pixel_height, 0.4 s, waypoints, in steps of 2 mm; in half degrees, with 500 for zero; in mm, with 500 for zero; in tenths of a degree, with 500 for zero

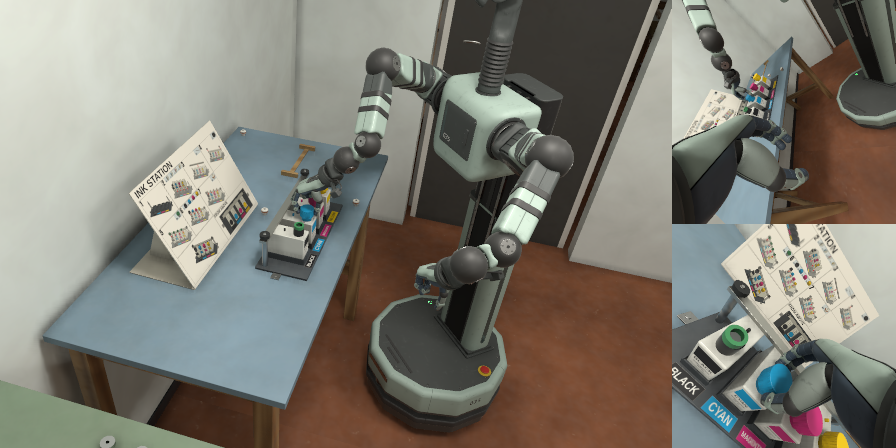R -18 922 1306, 0 100 0, -97 0 26, 35, tips 12 14 104, 20 62 105, 5 62 106, -9 36 47. L 267 853 905, 0 100 0, 41 0 -91, 39, tips 13 -14 105, 20 -65 105, 5 -65 105, -8 -34 56. Base. Camera 1864, 4 59 80, 100 -7 0

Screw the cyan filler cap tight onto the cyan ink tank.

R306209471500437500514t501494500i500507500m500508500r500498505 L430297505500500500499t500500500i500500500m500500500r500500500 B500500500
